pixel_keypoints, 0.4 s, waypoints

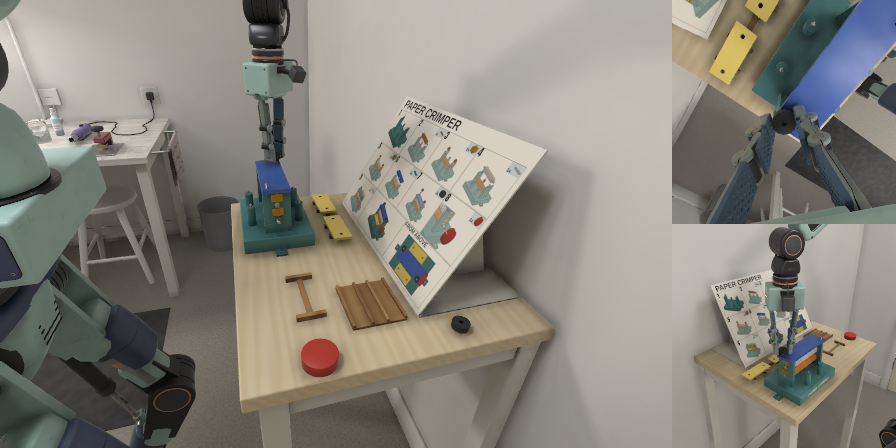R -140 -167 789, -2 87 49, -40 44 -80, 26. Base. Camera 399, 2 -87 -49

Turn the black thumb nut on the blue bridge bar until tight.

R434306501446389483429390519 B500500500
